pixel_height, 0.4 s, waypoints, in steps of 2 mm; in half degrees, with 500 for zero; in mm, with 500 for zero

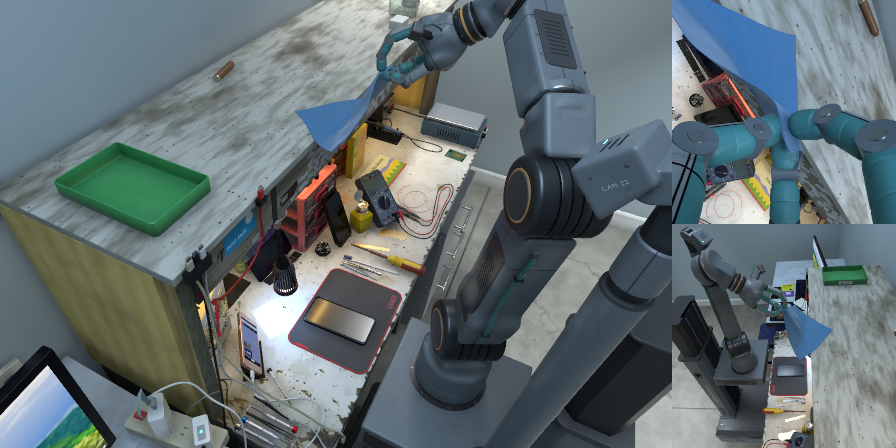R 106 351 776, -70 65 30, 4 -39 92, 0, tips 0 -6 143, 10 6 143, -3 3 142. Camera 1689, 3 68 73, 100 -4 0

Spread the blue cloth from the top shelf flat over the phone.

R424045698491518485531t500524481i470483473m529483472
